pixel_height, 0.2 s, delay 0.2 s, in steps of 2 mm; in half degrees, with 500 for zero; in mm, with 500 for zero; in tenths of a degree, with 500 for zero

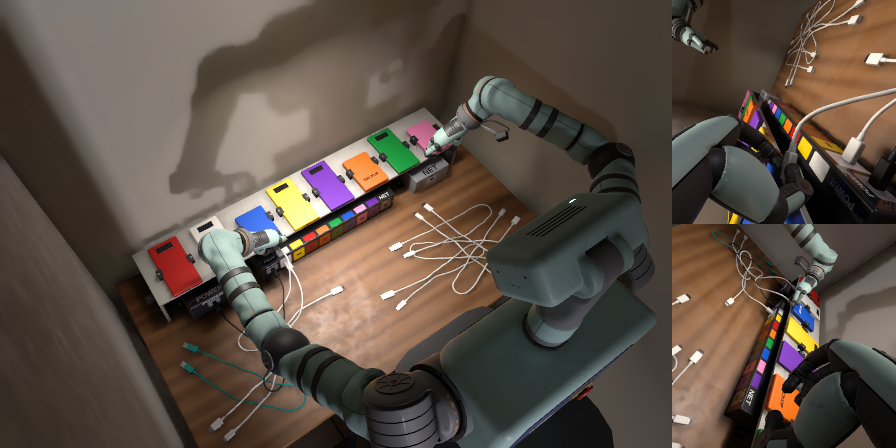R 276 1031 863, -3 100 8, -94 -1 -33, 11, tips 14 22 90, 14 56 91, 5 37 63. L -128 1176 692, 5 93 37, -89 21 -40, 0, tips 24 -35 87, 15 -49 92, 5 -38 53. Base. Camera 2074, 2 84 54, 100 -2 0

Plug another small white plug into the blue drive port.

R437155521500500500501t500500500i500500500m500500500 L272247448494498506501t493493497i504516489m500500500 B500500500
